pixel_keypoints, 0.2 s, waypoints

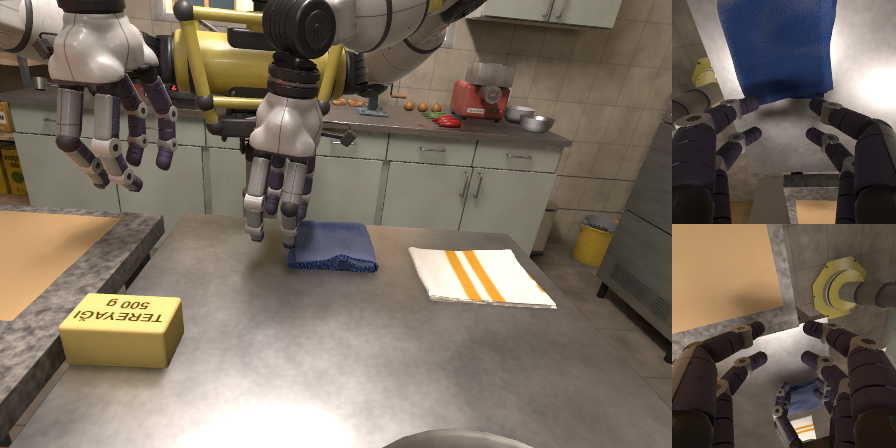R -349 -100 693, -4 84 54, 18 -52 83, 63, tips 29 -44 235, 29 44 235, -29 44 235, -29 -44 234. L -106 -9 772, -15 87 48, -10 47 -88, 81, tips 29 54 235, 29 -53 235, -29 -54 235, -29 54 235. Camera 388, 9 -90 -42

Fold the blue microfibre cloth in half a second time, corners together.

R280306500281428497312397503t500500500i500500500m500500500r500499500 L450406502437514498449476505t500500500i500500500m500499500r500500500
